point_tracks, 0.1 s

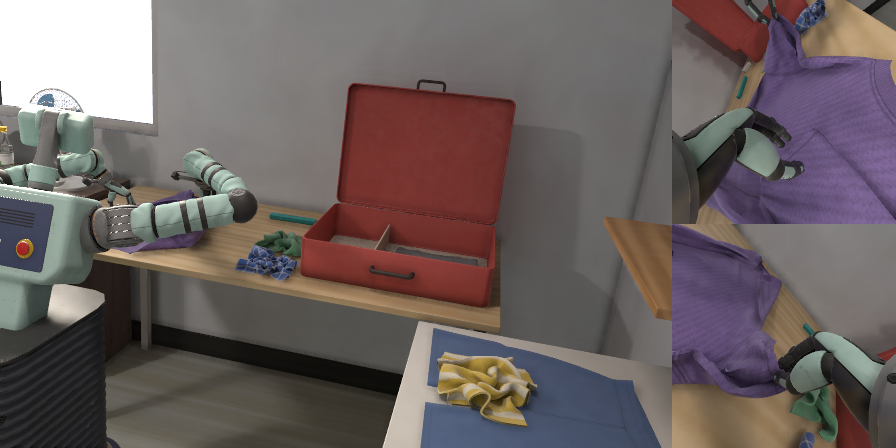R -416 -47 2003, -8 95 31, 25 -29 93, 0, tips 12 38 102, 17 45 105, 4 45 104. L -732 -38 2103, -8 95 31, -97 0 -25, 31, tips 13 -17 105, 18 -61 106, 3 -61 105. Base. Camera 748, 8 -95 -31
0: (207.3, 172.5, 1.965)
1: (205.3, 209.2, 1.993)
2: (208.0, 207.6, 2.012)
3: (0.012, 0.038, 0.102)
4: (0.017, 0.045, 0.105)
5: (0.004, 0.045, 0.104)
10: (119.1, 177.7, 2.065)
11: (111.9, 211.8, 2.096)
12: (127.8, 211.9, 2.109)
13: (0.013, -0.017, 0.105)
14: (0.018, -0.061, 0.106)
15: (0.003, -0.061, 0.105)
base: (0.000, 0.000, 0.000)

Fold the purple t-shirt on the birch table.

0: (212.3, 176.3, 1.964)
1: (210.1, 213.1, 1.992)
2: (212.8, 211.4, 2.011)
3: (0.016, 0.059, 0.091)
4: (0.016, 0.027, 0.096)
5: (0.004, 0.038, 0.101)
10: (121.5, 182.4, 2.061)
11: (114.6, 216.5, 2.093)
12: (130.5, 216.5, 2.105)
13: (0.013, -0.018, 0.105)
